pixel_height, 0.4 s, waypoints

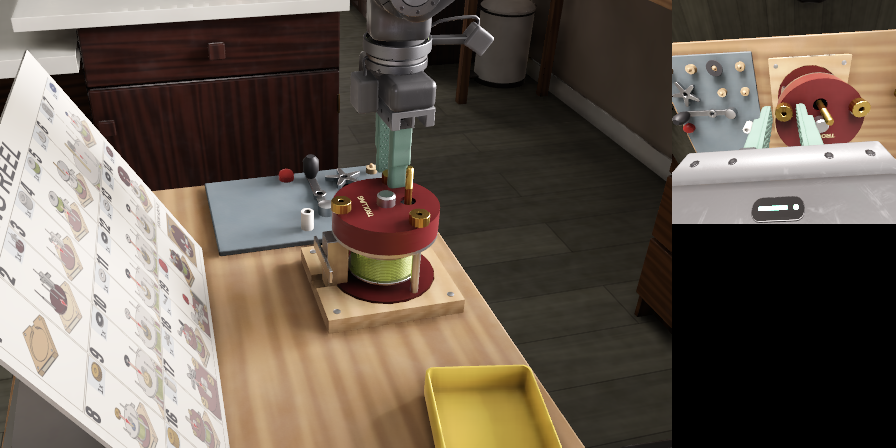R 65 390 741, 1 100 0, 28 0 -96, 29. Camera 515, 0 53 85, 100 -1 0

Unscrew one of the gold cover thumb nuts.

R390171121
